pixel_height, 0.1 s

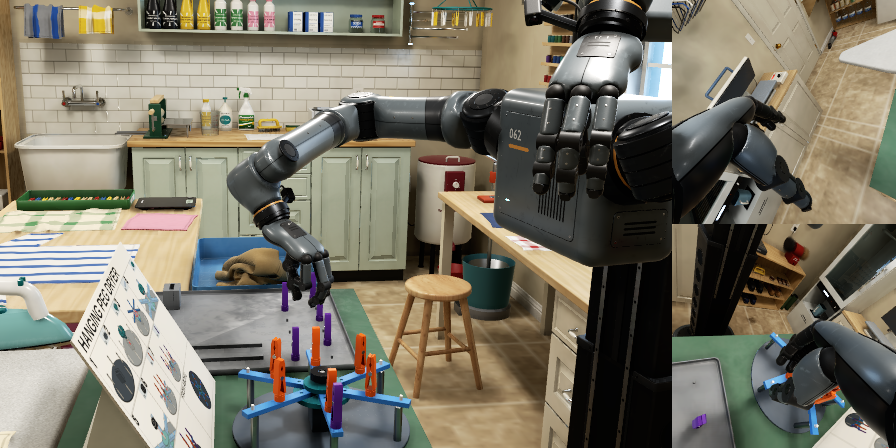R -42 440 1240, 3 100 0, 79 -2 -61, 27, tips 16 25 124, 26 69 125, 6 68 124, -13 40 66. L 227 124 720, 1 100 0, 47 0 88, 96, tips 17 13 122, 29 -106 123, 6 -107 125, -18 -107 121. Base. Camera 605, 0 24 97, 100 -2 0

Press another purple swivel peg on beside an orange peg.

R302286158500518501501t500500500i500500500m500500500r500500500 L568171481 B500500500
